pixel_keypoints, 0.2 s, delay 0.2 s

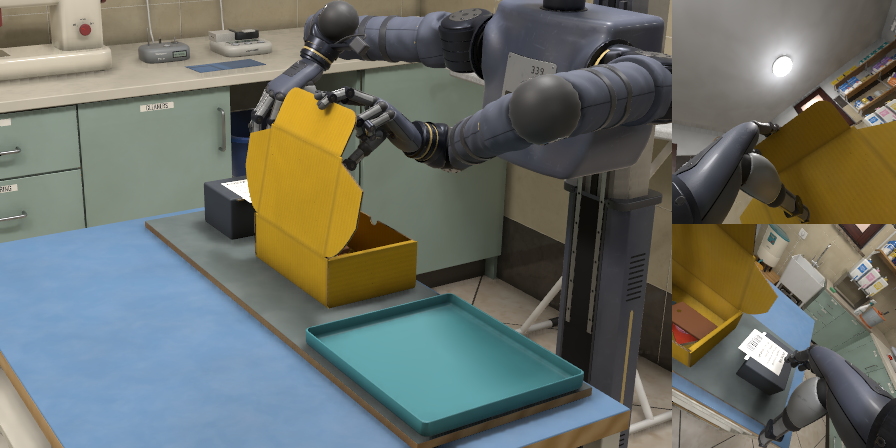R -78 -155 1929, -1 94 34, -85 17 -49, 96, tips 15 -12 123, 21 106 124, 4 106 125, -13 107 122, -28 104 102. L -5 -128 1634, -83 43 -35, 24 84 48, 96, tips 15 12 123, 24 -118 119, 7 -110 125, -10 -40 66, -21 -39 60. Base. Camera 1562, 1 -94 -35

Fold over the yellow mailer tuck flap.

R453271499482363499426377499 L564371512514472516491383516t500500501i499524509m499504501r500500500l500500500 B500500500
